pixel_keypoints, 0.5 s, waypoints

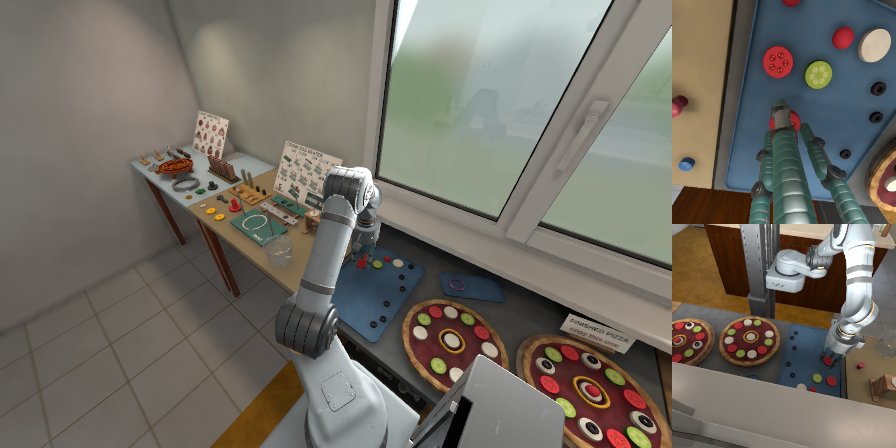R 99 147 935, 0 78 63, 94 -21 26, 42. Base. Camera 762, 0 -78 -63

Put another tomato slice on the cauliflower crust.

R561574328547607357563611329
